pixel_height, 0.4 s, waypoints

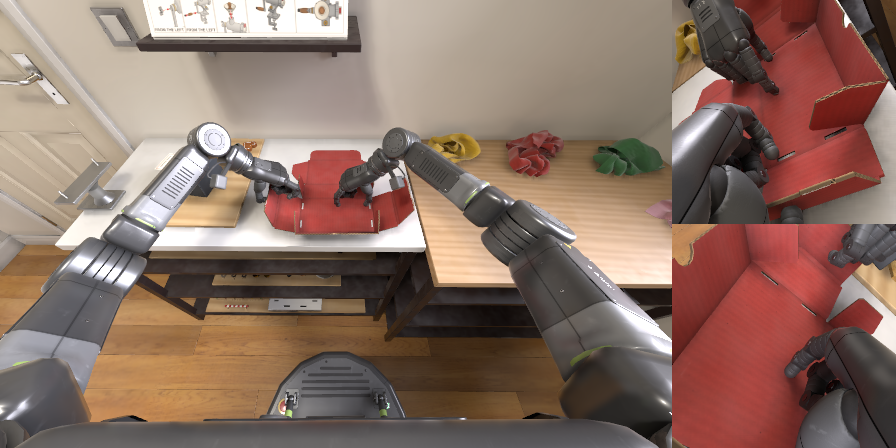R 50 521 464, 0 100 1, -100 0 2, 45, tips 11 6 123, 15 89 124, 6 44 74, -10 40 66, -22 39 60. L -155 482 440, 3 100 1, -98 3 -18, 26, tips 16 -18 106, 16 -75 107, 6 -43 74, -10 -40 66, -22 -39 60. Base. Camera 537, 0 80 60, 100 0 0

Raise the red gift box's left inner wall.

R353208000499500497504t500495500i501499501m500500500r500500500l500500500 L303196070499500503499t500499500i500500500m500499500r500500500l500499500 B500500500
